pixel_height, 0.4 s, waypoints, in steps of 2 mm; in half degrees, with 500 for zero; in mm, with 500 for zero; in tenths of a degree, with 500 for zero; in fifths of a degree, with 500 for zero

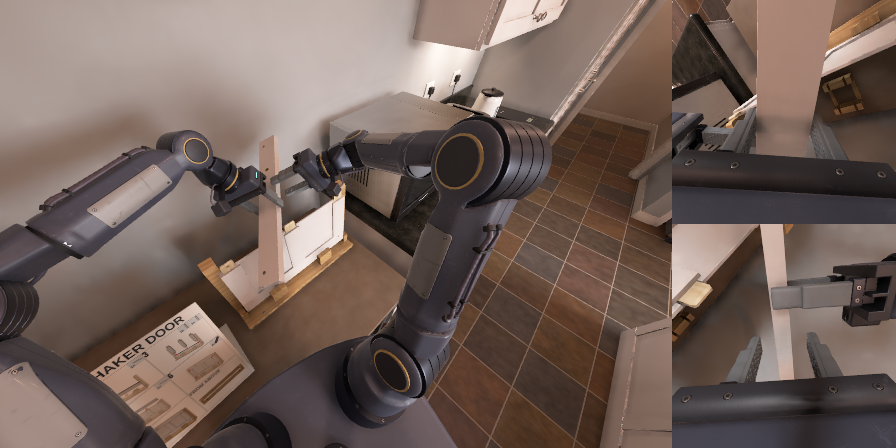R -143 384 470, -89 45 -5, -43 -87 -26, 50. L -176 411 420, 42 87 25, -89 45 -5, 57. Base. Head -29 49. Camera 1597, 0 75 66, 100 0 0

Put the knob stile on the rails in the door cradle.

R269191597500500500500 L268206593500500500490 B500500500 E500500
